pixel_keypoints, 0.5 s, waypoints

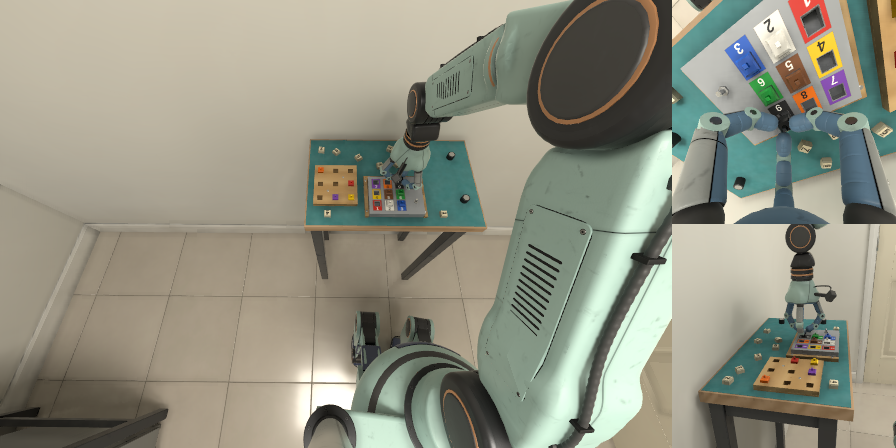R 182 -125 708, 0 42 91, -50 -79 37, 15, tips 0 -16 133, 13 8 132, -13 7 133. Base. Camera 1429, 0 -41 -91

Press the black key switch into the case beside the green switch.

R574394517564440518561432511t500504498i496498498m504497497 B500500500
